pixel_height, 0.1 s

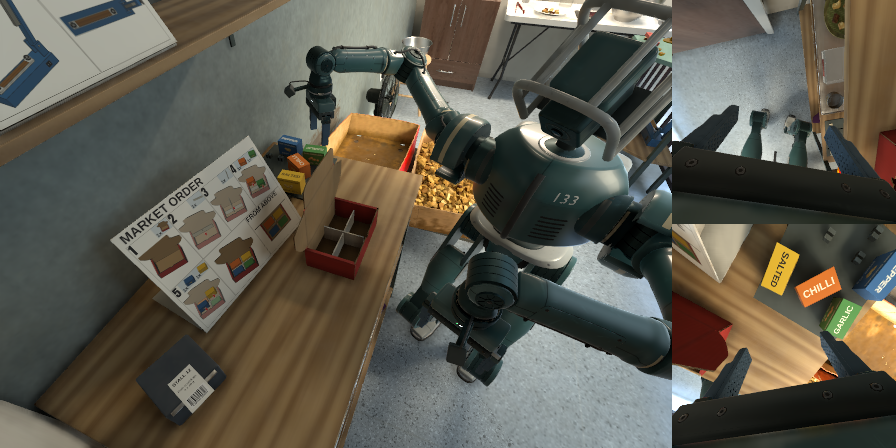R -56 547 877, -6 100 -4, -39 1 92, 88. L 207 585 240, 0 100 0, -70 0 71, 110. Base. Camera 752, 0 74 67, 100 1 0

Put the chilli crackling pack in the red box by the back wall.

R306136171501486503500 L451342168 B500500500
